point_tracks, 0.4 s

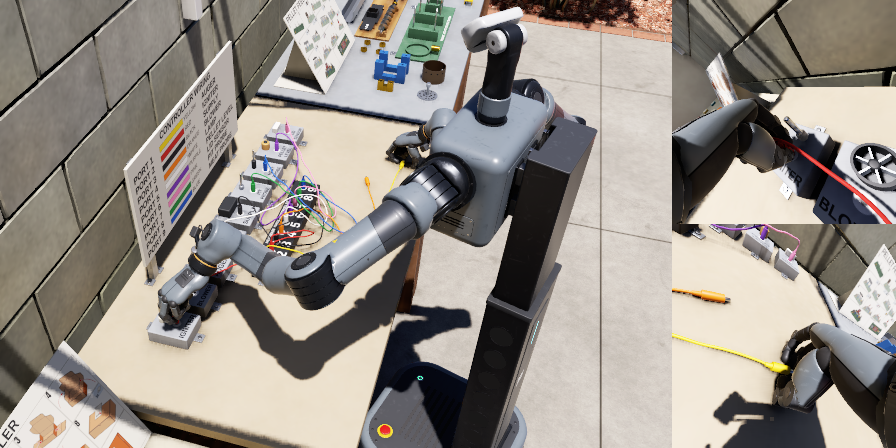R 208 -185 2268, -5 74 67, -80 -43 42, 10, tips 17 28 107, 26 65 109, 6 43 75, -13 40 66. L -373 208 1696, -13 77 62, 73 -35 59, 3, tips 16 -38 123, 24 -56 124, 6 -57 124, -14 -43 56. Base. Camera 1361, 3 -75 -66
0: (406.3, 131.9, 2.187)
1: (405.8, 165.6, 2.262)
2: (397.9, 161.8, 2.274)
3: (0.017, 0.028, 0.107)
4: (0.026, 0.065, 0.109)
5: (0.006, 0.043, 0.075)
6: (-0.013, 0.040, 0.066)
10: (174.6, 275.1, 1.621)
11: (179.0, 310.4, 1.703)
12: (170.8, 314.5, 1.689)
13: (0.016, -0.038, 0.123)
14: (0.024, -0.056, 0.124)
15: (0.006, -0.057, 0.124)
16: (-0.014, -0.043, 0.056)
base: (0.000, 0.000, 0.000)

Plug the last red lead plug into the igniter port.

0: (406.2, 132.3, 2.189)
1: (405.8, 165.9, 2.263)
2: (397.7, 162.1, 2.275)
3: (0.017, 0.027, 0.108)
6: (-0.013, 0.041, 0.066)
10: (175.9, 280.3, 1.631)
11: (179.9, 315.4, 1.712)
12: (172.6, 319.1, 1.700)
13: (0.017, -0.057, 0.115)
14: (0.024, -0.050, 0.122)
15: (0.006, -0.044, 0.117)
16: (-0.013, -0.042, 0.057)
